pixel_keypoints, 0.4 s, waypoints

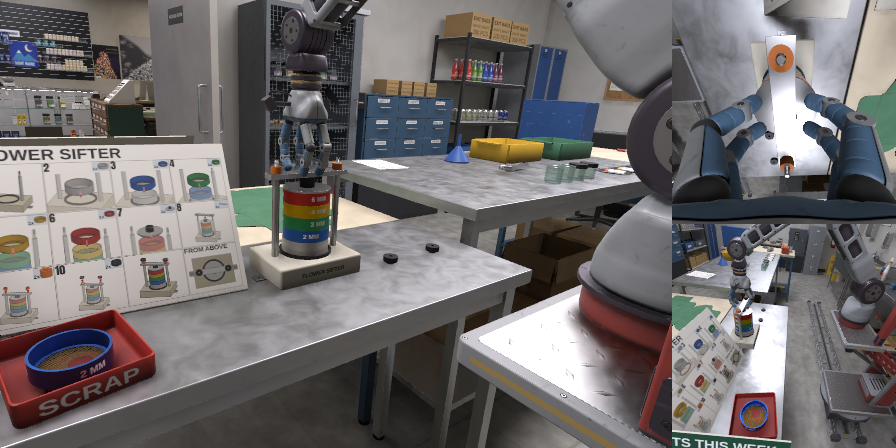R -67 -118 889, -5 95 30, -56 -27 78, 46, tips 18 -32 146, 18 31 146, -18 31 146, -18 -30 146. Base. Camera 382, 6 -95 -29

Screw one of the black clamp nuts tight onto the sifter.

R486281484497379474469371494t500486500i500515500m500515500r500485500 B500500500
